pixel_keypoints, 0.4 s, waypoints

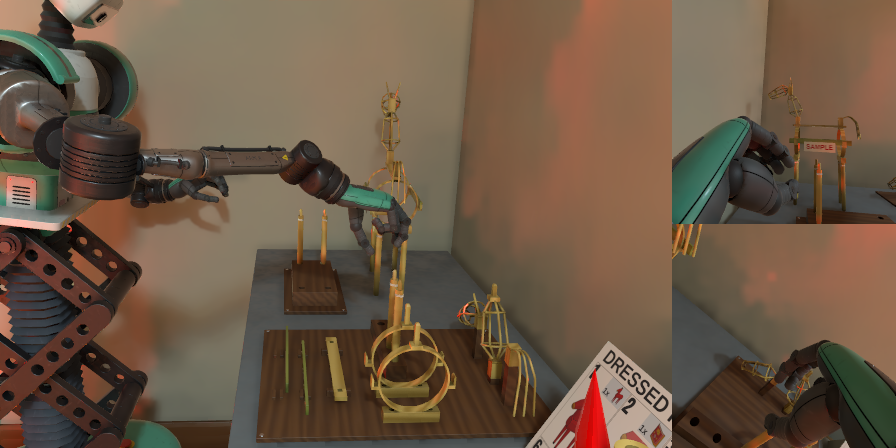R 86 36 1067, 27 91 31, 94 -32 13, 36, tips 15 21 125, 24 72 126, 7 72 125, -10 40 66, -22 39 60. L -303 -77 1493, 82 48 -32, -56 80 -22, 13, tips 15 -33 124, 21 -61 125, 4 -61 125, -12 -62 122, -28 -63 109. Base. Camera 524, 4 -96 -26

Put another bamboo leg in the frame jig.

R540489476544587477570573475t500500500r500500500l500500500 L348422500377464500387444501t500500500i500500500m500500499r500501500
